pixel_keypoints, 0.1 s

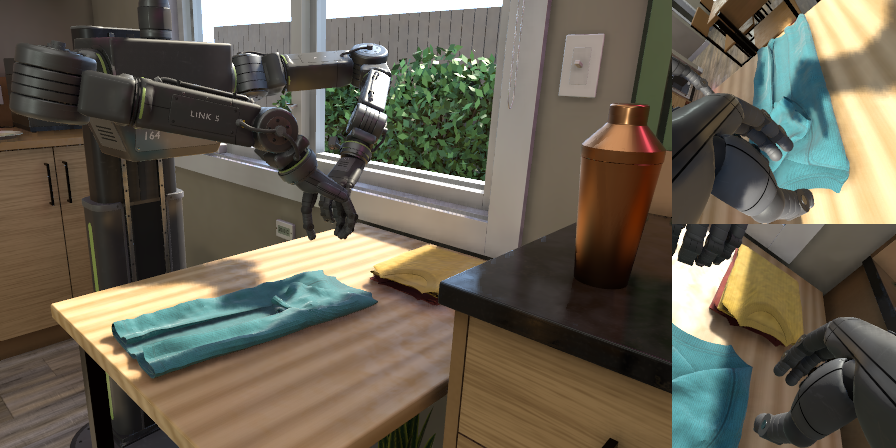R -18 13 902, -2 96 28, 92 -10 38, 35, tips 13 16 105, 18 63 106, 3 64 106, -11 64 102, -23 65 92. L -1 -20 1083, -2 96 28, 53 -23 82, 35, tips 13 -16 104, 18 -64 105, 3 -64 105, -11 -64 102, -23 -65 91. Base. Camera 421, 2 -96 -28

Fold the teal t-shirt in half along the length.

R492410506479516507505511505t500501500i500499500m500500500r500499500l500500500 L497402498503485496490492501t500499500i500501500m500501500r500501500l500501500 B500500500
